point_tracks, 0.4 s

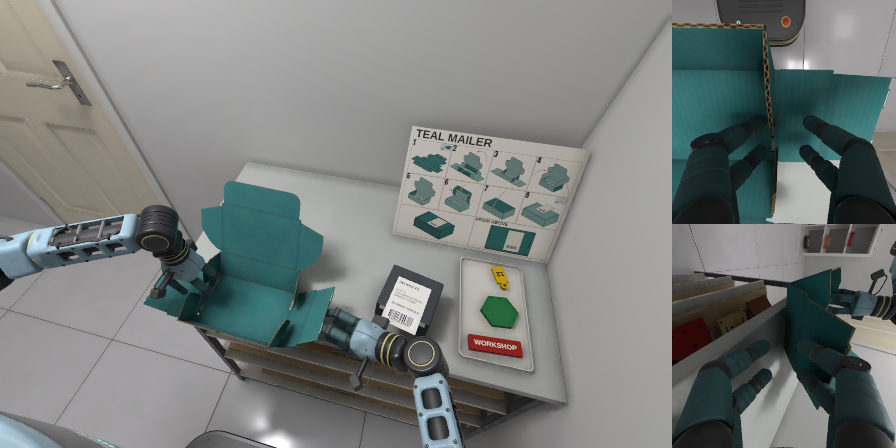R -13 219 723, -76 -9 64, -46 -62 -64, 28, tips 18 -22 131, 19 22 131, -19 22 131, -19 -22 131. L -327 147 797, 2 63 78, -96 -20 18, 37, tips 19 27 131, 19 -26 130, -19 -26 131, -19 26 131. Base. Camera 1548, -1 -63 -78
0: (376.2, 343.0, 0.646)
1: (334.2, 329.7, 0.738)
2: (323.8, 320.2, 0.708)
3: (0.018, -0.022, 0.131)
4: (0.019, 0.022, 0.131)
5: (-0.019, 0.022, 0.131)
6: (-0.019, -0.022, 0.131)
10: (177.5, 257.4, 0.704)
11: (186.1, 282.5, 0.802)
12: (207.5, 288.2, 0.792)
13: (0.019, 0.027, 0.131)
14: (0.019, -0.026, 0.130)
15: (-0.019, -0.026, 0.131)
16: (-0.019, 0.026, 0.131)
base: (0.000, 0.000, 0.000)

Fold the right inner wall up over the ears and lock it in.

0: (376.2, 343.0, 0.646)
1: (334.2, 329.8, 0.738)
2: (323.7, 320.1, 0.707)
3: (0.018, -0.023, 0.131)
4: (0.019, 0.023, 0.131)
5: (-0.019, 0.023, 0.132)
6: (-0.019, -0.023, 0.131)
10: (176.0, 257.4, 0.702)
11: (185.0, 282.6, 0.800)
12: (205.9, 288.3, 0.790)
13: (0.019, 0.025, 0.131)
14: (0.019, -0.025, 0.131)
15: (-0.019, -0.024, 0.131)
16: (-0.019, 0.024, 0.131)
